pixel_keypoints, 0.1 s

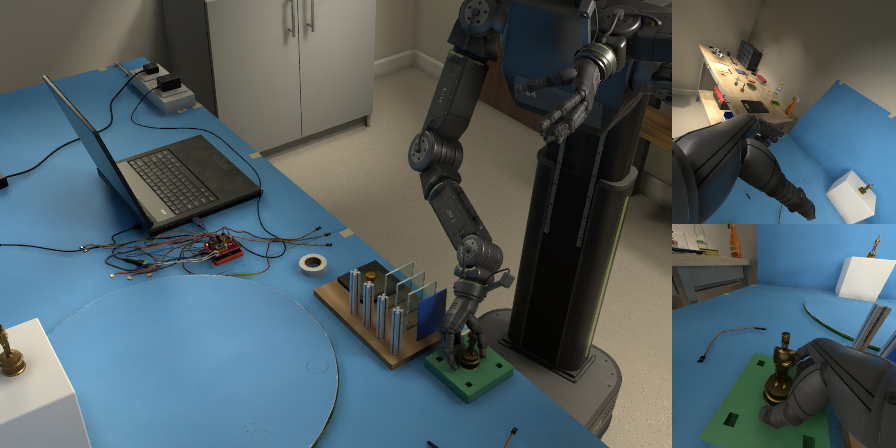R 250 257 1516, 28 96 9, -87 29 -41, 36, tips 15 6 104, 13 72 105, 5 37 59, -8 34 51, -18 34 46. L 296 -176 1198, -92 37 10, -19 -67 71, 81, tips 13 10 103, 18 -89 104, 3 -89 105, -11 -90 102, -24 -88 86. Base. Camera 1142, 0 -80 -59

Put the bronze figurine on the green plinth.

R613610500642692501617708499t497499500i500501500m500500503r500500502l500500501 L771277500683297500707353500 B500500500
